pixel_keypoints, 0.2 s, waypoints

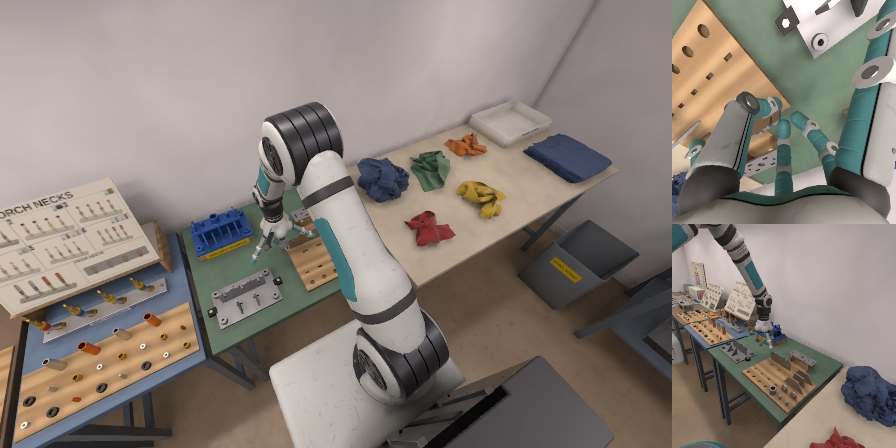R -198 68 978, -1 62 78, -48 -69 54, 18, tips 0 -17 147, 113 -36 129, 10 14 147, -10 14 147, -113 -36 129. Base. Camera 1733, 0 -62 -79

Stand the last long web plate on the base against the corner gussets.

R452485531458522526454508531t500500500i500500500m500501500r500500500l501500500 B500500500
